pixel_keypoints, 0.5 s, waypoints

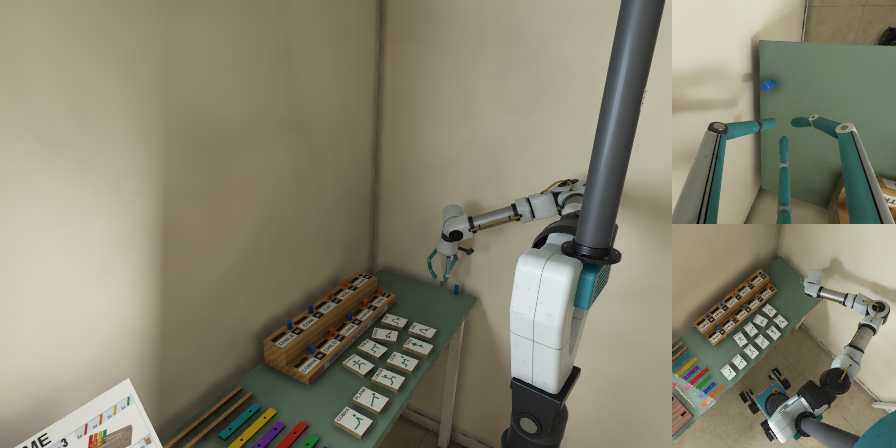R 410 211 1620, 0 80 60, -85 31 -42, 26, tips 0 -19 199, 17 10 199, -17 10 200. Base. Camera 847, 0 -94 -35

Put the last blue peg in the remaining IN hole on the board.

R623547508626578504614583511t500501500i499500500m500500500 B500500500
